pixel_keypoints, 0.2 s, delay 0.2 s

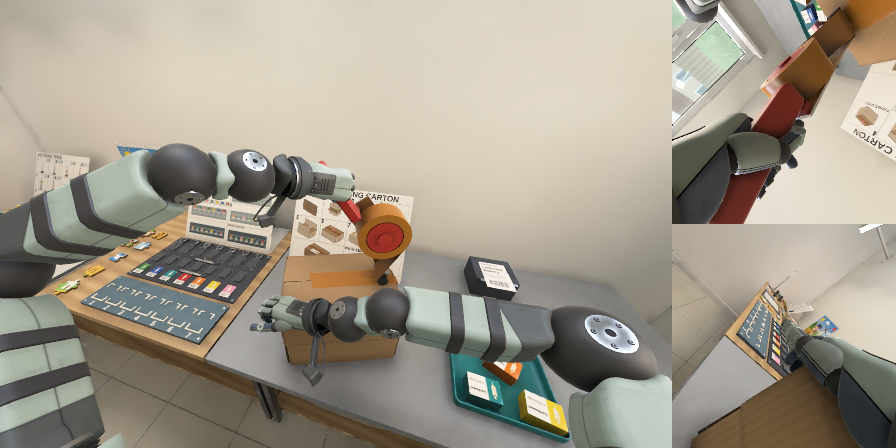R -121 229 488, -33 69 65, -82 -55 17, 0, tips 54 80 67, 19 68 88, 4 71 93, -11 66 89. L 14 -83 454, 25 -32 91, -95 -27 16, 0, tips 47 -54 87, 17 -30 91, 4 -20 66, -6 -15 62. Base. Head 17 32. Camera 587, 0 -85 -53

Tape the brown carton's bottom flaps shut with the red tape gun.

R456619511449661507442653508t500500500i500500500m500500500r500499500 L478461513492440510502444511t495491494i500503498m500500495r500500494 B500500500
